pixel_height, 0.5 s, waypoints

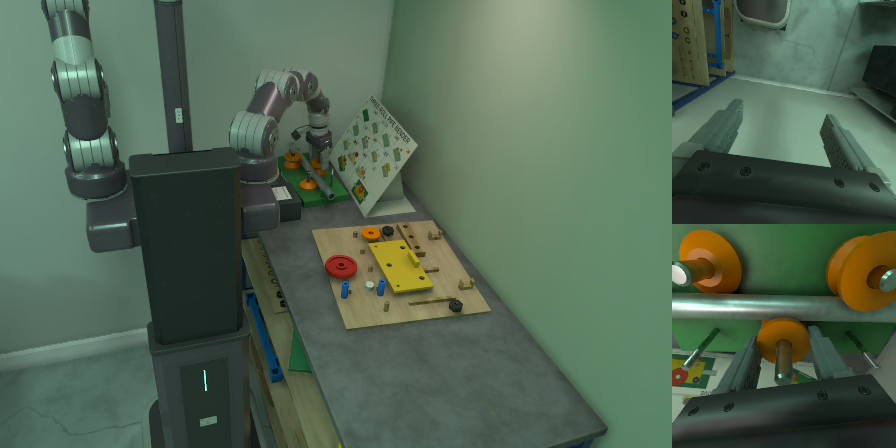R 20 1005 1796, 7 100 5, -60 0 80, 58. L -635 716 1460, 0 100 0, -95 0 -33, 94. Base. Camera 1082, 5 58 81, 100 -8 0

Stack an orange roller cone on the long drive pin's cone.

R318161077500500500515 L087112366 B500500500
